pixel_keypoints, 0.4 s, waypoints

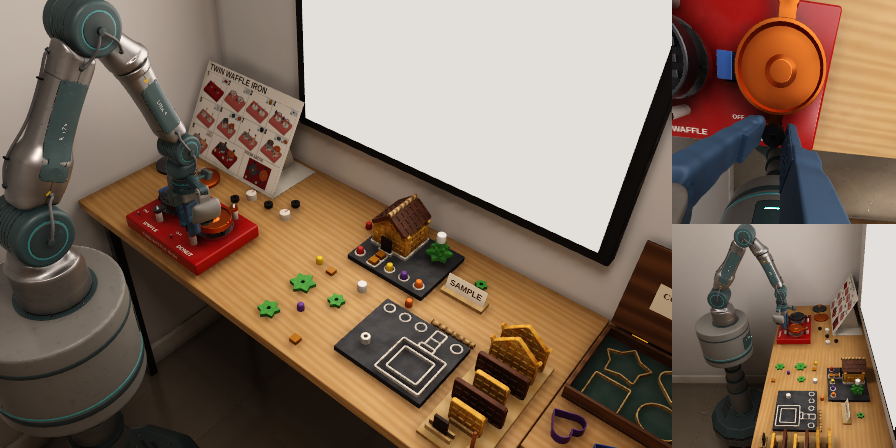R -367 13 1622, -1 78 63, 62 49 -61, 25. Base. Camera 1139, 0 -77 -63

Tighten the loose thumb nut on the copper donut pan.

R348451498355502498354513500 B500500500
